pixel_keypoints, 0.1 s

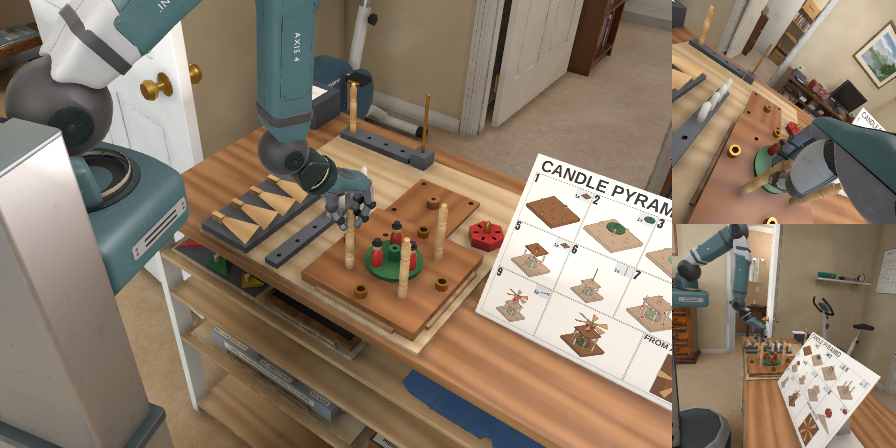R 25 -6 1118, 6 75 66, 86 -38 35, 7, tips 14 34 124, 23 56 125, 6 56 125. Base. Camera 843, -1 -78 -63

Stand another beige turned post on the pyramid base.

R509415502508499503517493501t500513496i499494498m500494497 B500500500
